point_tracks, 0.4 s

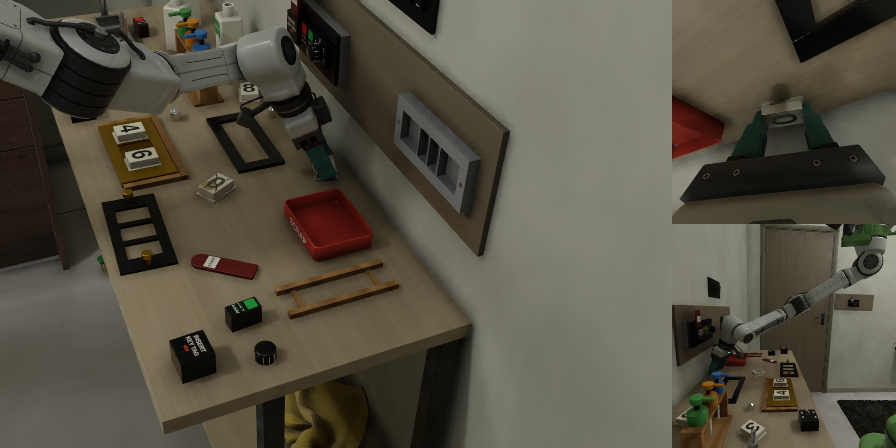R -20 -107 1345, 38 69 62, -13 -62 77, 49. Base. Camera 1590, 5 -78 -62
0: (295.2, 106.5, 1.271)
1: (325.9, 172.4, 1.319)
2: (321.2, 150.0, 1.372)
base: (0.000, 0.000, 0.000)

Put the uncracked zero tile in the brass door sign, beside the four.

0: (287.4, 98.9, 1.261)
1: (318.5, 164.7, 1.311)
2: (314.4, 144.2, 1.360)
